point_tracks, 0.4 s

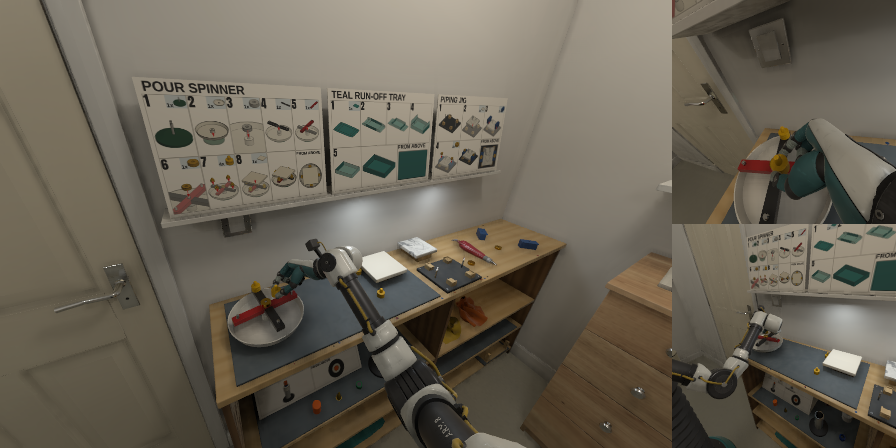R -166 187 692, -68 73 -6, -49 -39 78, 12, tips 16 27 124, 16 64 125, 7 45 63, -10 43 56, -22 42 51. Base. Head -38 24. Camera 618, 2 -90 -44
0: (305.6, 257.6, 0.700)
1: (278.3, 292.3, 0.680)
2: (274.8, 285.5, 0.705)
3: (0.016, 0.027, 0.124)
4: (0.016, 0.064, 0.125)
5: (0.007, 0.045, 0.063)
6: (-0.010, 0.043, 0.056)
7: (-0.022, 0.042, 0.051)
base: (0.000, 0.000, 0.000)
head: (-0.655, 0.419)

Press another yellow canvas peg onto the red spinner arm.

0: (268.5, 264.5, 0.696)
1: (244.9, 304.1, 0.661)
2: (241.0, 300.5, 0.673)
3: (0.019, 0.050, 0.117)
4: (0.019, 0.041, 0.116)
